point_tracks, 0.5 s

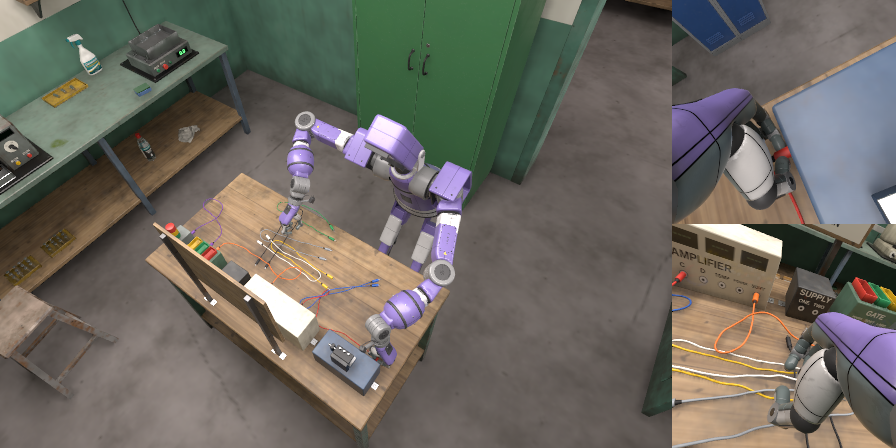R -184 36 1836, 21 71 67, -80 53 -30, 11, tips 17 28 106, 18 66 108, 7 44 74, -10 40 66. L 149 510 1563, -34 43 84, -78 -63 0, 1, tips 16 -35 106, 18 -58 108, 7 -45 63, -10 -43 56. Base. Camera 2427, -8 -58 -81
0: (285.5, 211.4, 1.755)
1: (296.3, 229.2, 1.841)
2: (290.5, 232.9, 1.831)
3: (0.017, 0.028, 0.106)
4: (0.018, 0.066, 0.108)
5: (0.007, 0.044, 0.074)
6: (-0.010, 0.040, 0.066)
10: (389.0, 353.1, 1.463)
11: (372.4, 356.5, 1.563)
12: (376.8, 360.1, 1.563)
13: (0.016, -0.035, 0.106)
14: (0.018, -0.058, 0.108)
15: (0.007, -0.045, 0.063)
16: (-0.010, -0.043, 0.056)
base: (0.000, 0.000, 0.000)

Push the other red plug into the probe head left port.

0: (291.9, 219.5, 1.753)
1: (302.2, 234.5, 1.848)
2: (298.3, 239.7, 1.833)
4: (0.017, 0.066, 0.108)
6: (-0.010, 0.041, 0.065)
10: (392.7, 349.8, 1.451)
11: (374.6, 352.5, 1.552)
12: (381.5, 358.0, 1.552)
13: (0.017, -0.028, 0.107)
14: (0.017, -0.067, 0.108)
15: (0.007, -0.043, 0.071)
16: (-0.010, -0.040, 0.063)
